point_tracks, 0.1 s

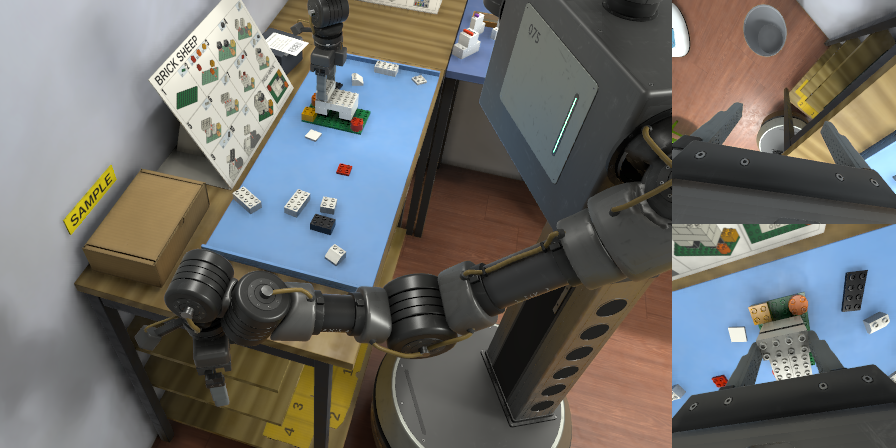R -25 -344 1422, -3 66 75, 31 -70 64, 62. L -183 219 890, -3 67 74, -18 -74 65, 110. Base. Camera 927, 3 -67 -75
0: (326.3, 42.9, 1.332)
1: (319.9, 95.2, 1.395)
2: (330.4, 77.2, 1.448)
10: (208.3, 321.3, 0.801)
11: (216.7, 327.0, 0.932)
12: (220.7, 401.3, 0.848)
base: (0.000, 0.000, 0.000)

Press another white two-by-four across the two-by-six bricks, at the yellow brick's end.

0: (324.8, 43.4, 1.333)
1: (319.2, 94.5, 1.399)
2: (328.4, 78.7, 1.445)
10: (208.1, 321.3, 0.801)
11: (216.5, 327.0, 0.932)
12: (220.5, 401.3, 0.848)
